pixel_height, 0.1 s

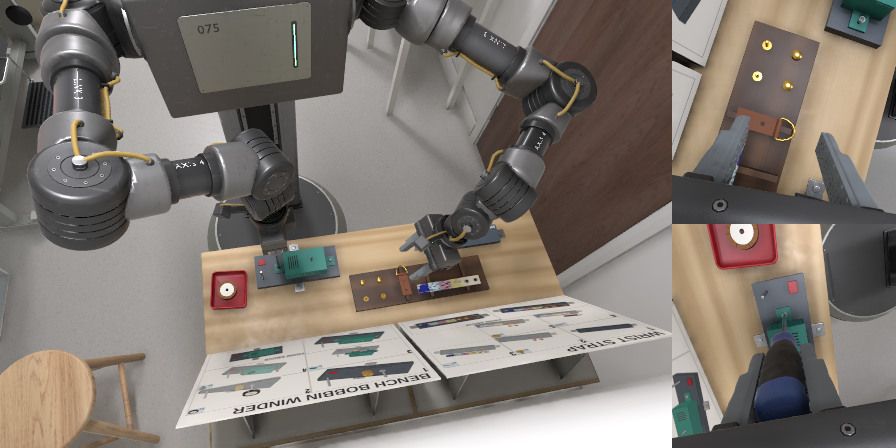R -85 833 360, 0 100 0, -20 0 98, 29. L 215 909 353, -41 91 -11, -26 0 97, 60. Base. Camera 1002, 5 90 44, 100 -5 0

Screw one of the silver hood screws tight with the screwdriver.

R273242166500534500473 L410261093 B500500500
